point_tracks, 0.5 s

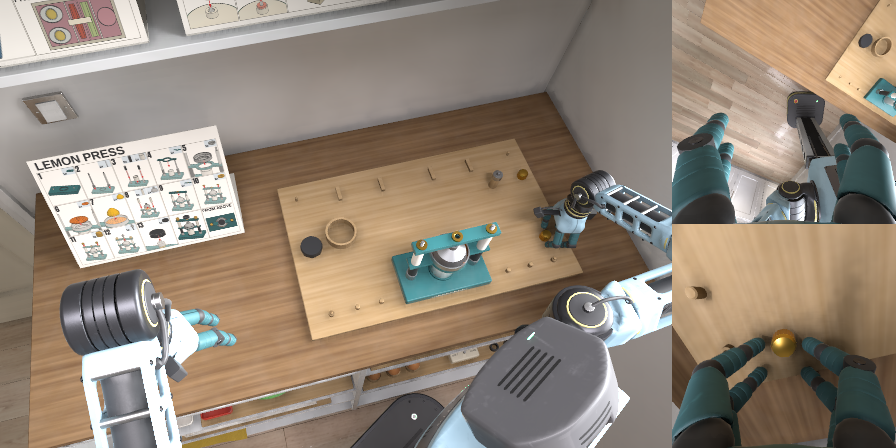R 559 26 1289, 0 46 89, 1 -89 46, 38, tips 19 -27 131, 19 27 131, -19 27 131, -19 -27 131. L -202 181 650, 0 46 89, 72 -61 32, 112, tips 19 66 131, 19 -66 131, -19 -66 131, -19 66 131. Base. Camera 2047, 0 -46 -89
0: (572.5, 210.4, 1.182)
1: (555.1, 243.2, 1.275)
2: (550.9, 223.0, 1.302)
3: (0.019, -0.027, 0.131)
4: (0.019, 0.027, 0.131)
5: (-0.019, 0.027, 0.131)
6: (-0.019, -0.027, 0.131)
10: (148.4, 339.2, 0.544)
11: (219.5, 328.3, 0.671)
12: (135.8, 399.9, 0.629)
13: (0.019, 0.066, 0.131)
14: (0.019, -0.066, 0.131)
15: (-0.019, -0.066, 0.131)
16: (-0.019, 0.066, 0.131)
base: (0.000, 0.000, 0.000)

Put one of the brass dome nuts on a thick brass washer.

0: (572.0, 211.0, 1.184)
1: (554.2, 241.4, 1.280)
2: (550.9, 225.8, 1.301)
3: (0.019, -0.021, 0.131)
4: (0.019, 0.022, 0.131)
5: (-0.019, 0.020, 0.131)
6: (-0.019, -0.022, 0.131)
10: (148.3, 339.6, 0.543)
11: (219.5, 328.5, 0.671)
12: (135.8, 400.2, 0.629)
